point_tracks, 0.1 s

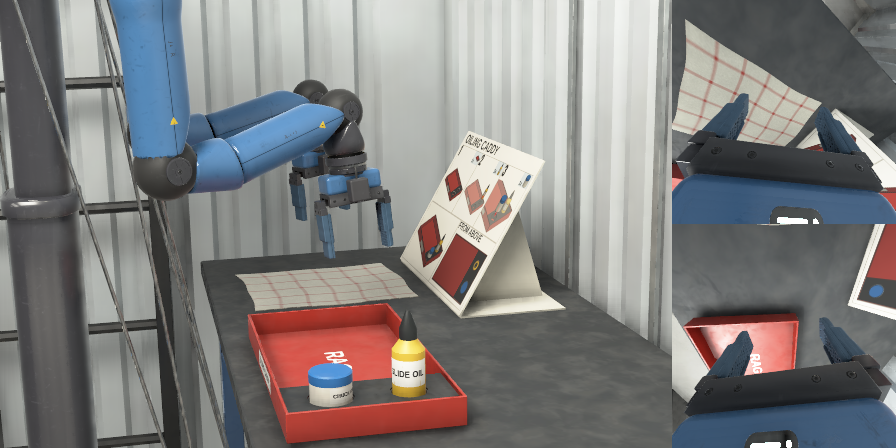R 37 34 1816, 14 98 16, 93 -19 33, 94. L -26 -31 2191, 10 96 24, 82 -22 53, 94. Base. Camera 557, -3 -98 -21
0: (347.5, 172.8, 1.796)
1: (325.6, 250.2, 1.797)
2: (388.3, 237.0, 1.834)
10: (315.6, 149.2, 2.162)
11: (345.1, 201.6, 2.221)
12: (298.2, 213.7, 2.161)
base: (0.000, 0.000, 0.000)

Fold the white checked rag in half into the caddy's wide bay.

0: (342.2, 172.2, 1.847)
1: (320.1, 247.0, 1.854)
2: (382.3, 234.4, 1.885)
10: (310.7, 152.6, 2.155)
11: (342.8, 205.4, 2.207)
12: (292.1, 216.9, 2.160)
